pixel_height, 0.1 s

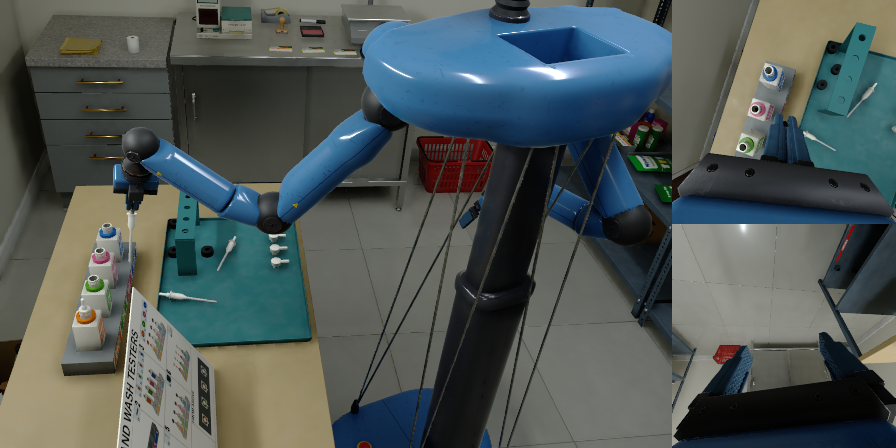R 479 1031 1510, -22 85 47, -90 0 -43, 94. L -420 878 1269, -26 90 35, 94 17 28, 6. Base. Camera 1160, 4 58 81, 100 -7 0

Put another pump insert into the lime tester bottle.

R478218129 L110206300520484500494 B500500500
